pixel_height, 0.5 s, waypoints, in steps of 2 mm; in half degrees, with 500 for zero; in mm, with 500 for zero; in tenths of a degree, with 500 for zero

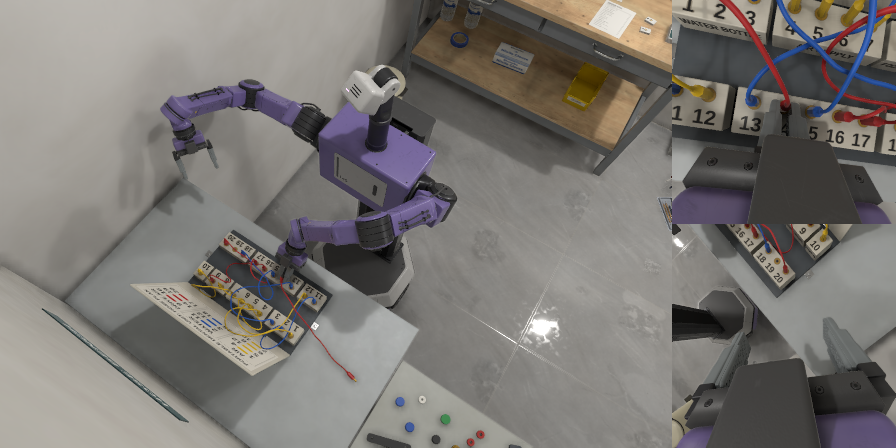R -434 1358 866, 20 86 -47, -91 -1 -42, 94. L -161 1569 566, -32 82 -47, -83 0 56, 11. Base. Camera 2477, 1 90 44, 100 -1 0

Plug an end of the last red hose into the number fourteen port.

R199169559500500500500 L283276455500500500510 B500500500
